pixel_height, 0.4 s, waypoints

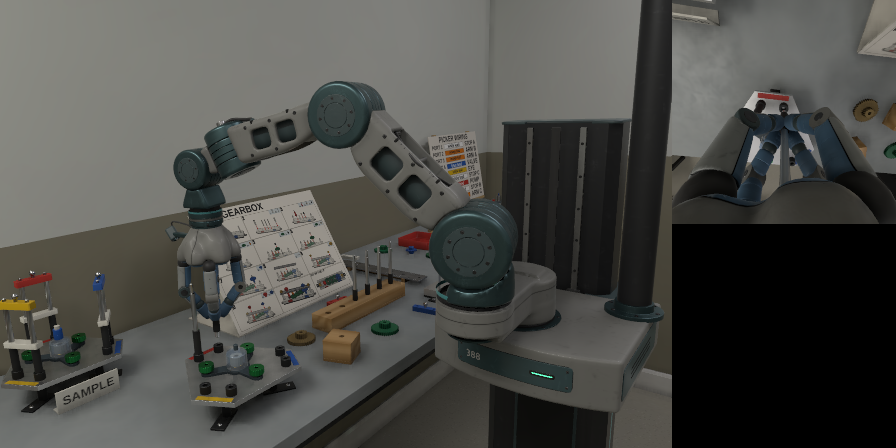R -238 352 907, 0 100 0, 98 0 20, 6, tips 0 -12 156, 13 0 156, 0 13 157, -12 0 157. Base. Camera 492, -1 22 98, 100 4 0

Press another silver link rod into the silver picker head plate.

R214311135500500500494t500519488i470500479m500470479r531500477 B500500500
